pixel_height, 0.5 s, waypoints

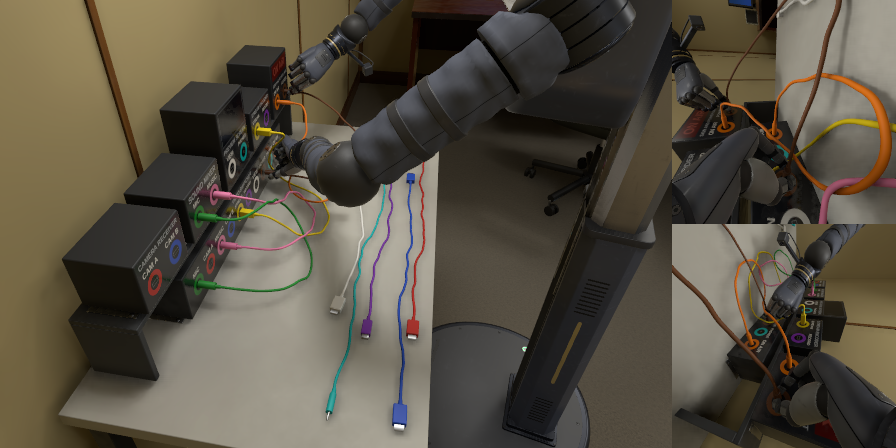R -118 505 1230, -76 62 19, -25 0 -97, 0, tips 15 37 125, 18 56 126, 7 45 63, -10 43 56, -22 42 51. L -151 626 1010, -73 65 20, -21 7 -98, 0, tips 15 -35 124, 17 -54 126, 6 -45 63, -10 -42 57, -22 -41 51. Base. Camera 673, 0 61 79, 100 0 0

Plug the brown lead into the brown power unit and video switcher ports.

R289088166500500500500t503522492i501479491m500500501r500500500l500500500 L269171047480499505501t504469485i506531483m500501500r500500500l500499499 B500500500
